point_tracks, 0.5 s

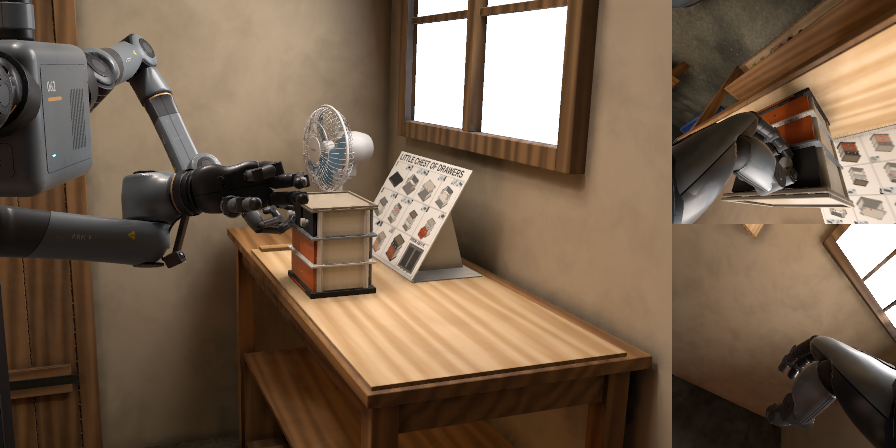R -76 -34 931, 52 6 -85, 83 -25 50, 50, tips 17 14 124, 27 80 125, 6 80 125, -13 40 67. L -110 -22 1706, 95 -6 31, -11 -98 18, 11, tips 17 -31 124, 25 -59 124, 6 -57 125, -14 -43 56. Base. Camera 1262, 1 -98 -21
0: (236.7, 193.6, 1.033)
1: (251.0, 202.8, 0.914)
2: (298.6, 190.2, 0.949)
3: (0.017, 0.014, 0.124)
4: (0.027, 0.080, 0.125)
5: (0.006, 0.080, 0.125)
6: (-0.013, 0.040, 0.067)
10: (237.2, 216.2, 1.668)
11: (287.3, 207.1, 1.708)
12: (288.7, 219.9, 1.703)
13: (0.017, -0.031, 0.124)
14: (0.025, -0.059, 0.124)
15: (0.006, -0.057, 0.125)
16: (-0.014, -0.043, 0.056)
base: (0.000, 0.000, 0.000)

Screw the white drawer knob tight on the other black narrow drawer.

0: (236.7, 193.7, 1.033)
1: (250.9, 203.0, 0.914)
2: (298.7, 190.3, 0.948)
10: (236.9, 216.0, 1.669)
11: (288.2, 210.2, 1.700)
12: (287.1, 216.7, 1.713)
13: (0.018, -0.042, 0.120)
14: (0.025, -0.054, 0.122)
15: (0.006, -0.052, 0.123)
16: (-0.013, -0.043, 0.056)
